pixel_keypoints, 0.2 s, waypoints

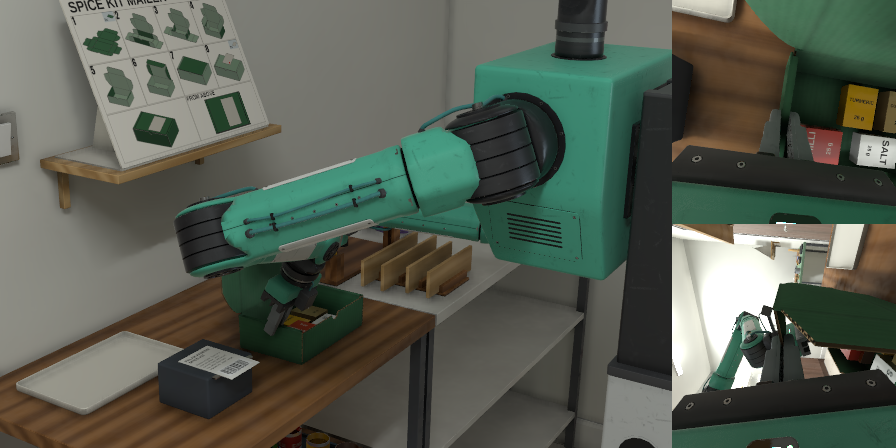R -48 14 2023, -54 25 -80, -22 88 42, 2. L -114 188 1890, -36 78 50, 54 -27 80, 9. Base. Camera 1652, 1 -95 -31

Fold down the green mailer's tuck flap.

R503499505473518505469526505 L460577500441646498434653501 B500500500
